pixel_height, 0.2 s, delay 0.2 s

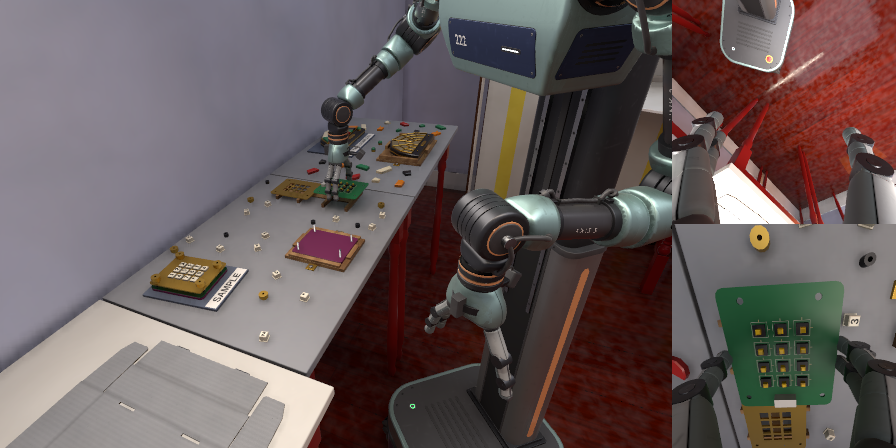R -16 558 1119, 0 100 0, -42 0 -91, 111, tips 0 -66 146, 12 62 147, -12 62 147. L 173 505 419, 0 100 0, 48 0 -88, 126, tips 0 75 145, 12 -74 147, -12 -74 147. Base. Camera 621, -3 53 85, 100 6 0

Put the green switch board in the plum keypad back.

R337198073500501500485t500514502i500490501m500490501 L466353115500500500500 B500500500
